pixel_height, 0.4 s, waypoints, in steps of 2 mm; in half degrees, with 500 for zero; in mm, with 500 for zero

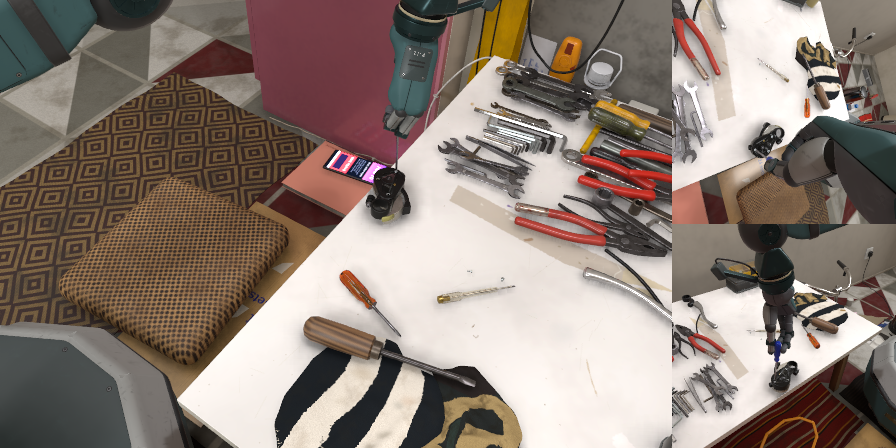R 87 539 665, -14 86 50, -15 48 -86, 0, tips 28 43 123, 18 60 107, 4 48 121. Camera 1086, 0 76 64, 100 0 0

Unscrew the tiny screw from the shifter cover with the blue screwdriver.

R397110272t492502500i500500500m500498499
